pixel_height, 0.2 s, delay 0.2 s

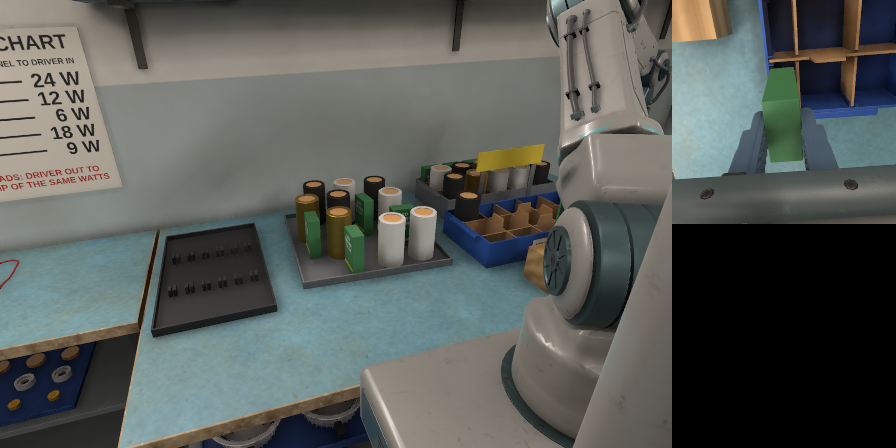R 595 326 836, 0 100 -1, -31 1 95, 25. Base. Camera 486, -1 45 89, 100 3 0

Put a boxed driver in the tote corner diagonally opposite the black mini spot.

R606189128501501501475 B500500500
